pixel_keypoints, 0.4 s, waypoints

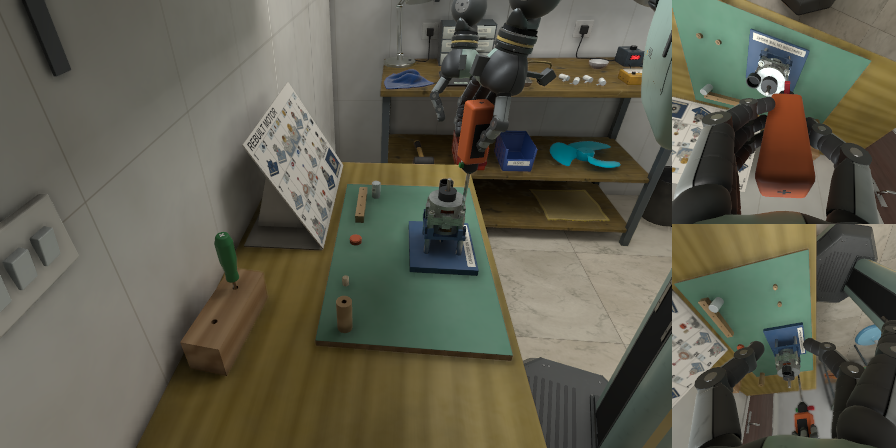R 286 -260 1005, -4 95 31, 97 11 -23, 45, tips 0 -33 145, 23 102 129, 0 30 147, -23 102 129. L 254 -160 756, -19 81 56, 10 59 -80, 36, tips 0 29 144, 23 -19 146, 0 -24 146, -23 -23 146. Base. Camera 1459, -4 -82 -58

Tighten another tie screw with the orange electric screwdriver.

Rt500500500i500499501m500500500r500499501 L666266502643374510635360494t500472490i500515494m500518494r500516494 B500500500
